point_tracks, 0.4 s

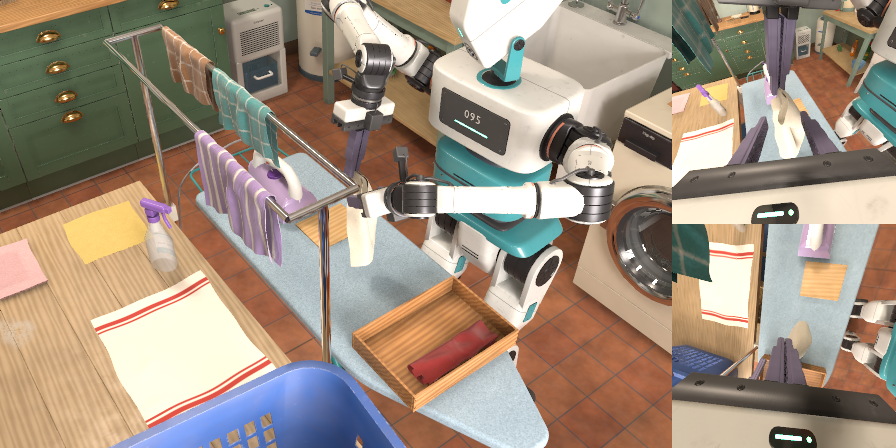R 34 -116 1523, -16 81 56, 80 -22 56, 2. L 66 -59 1491, -32 -5 94, 92 -27 30, 61. Base. Camera 2102, -1 -76 -66
0: (360.6, 120.9, 1.456)
1: (346.5, 170.9, 1.516)
2: (354.4, 169.1, 1.529)
10: (388.1, 196.8, 1.378)
11: (382.8, 190.9, 1.504)
12: (348.7, 200.6, 1.479)
base: (0.000, 0.000, 0.000)

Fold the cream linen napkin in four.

0: (360.6, 120.8, 1.456)
1: (346.3, 170.9, 1.516)
2: (354.6, 169.0, 1.529)
10: (387.4, 197.1, 1.381)
11: (380.7, 191.7, 1.506)
12: (349.6, 200.5, 1.484)
